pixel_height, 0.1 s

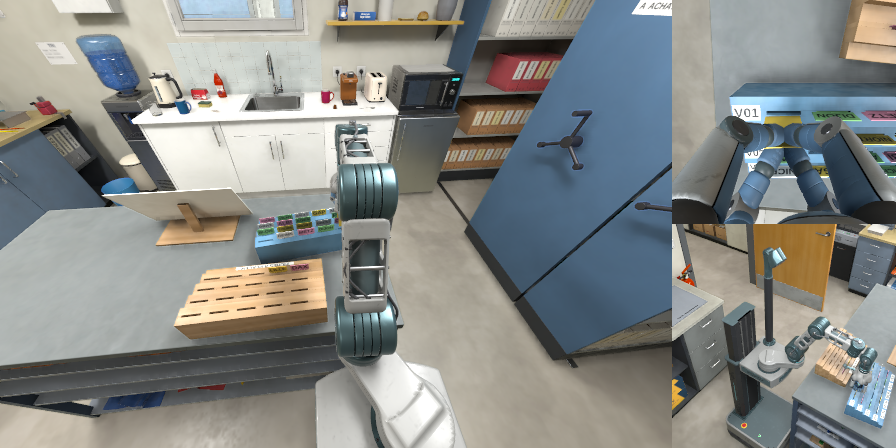R 32 524 599, 0 100 0, -85 0 53, 3, tips 0 -11 157, 11 0 157, 0 11 157, -12 0 156. Base. Camera 703, 0 70 71, 100 0 0

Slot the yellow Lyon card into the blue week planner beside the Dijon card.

R344212172500502500497t500509495i485500492m500483491r513500492 B500500500
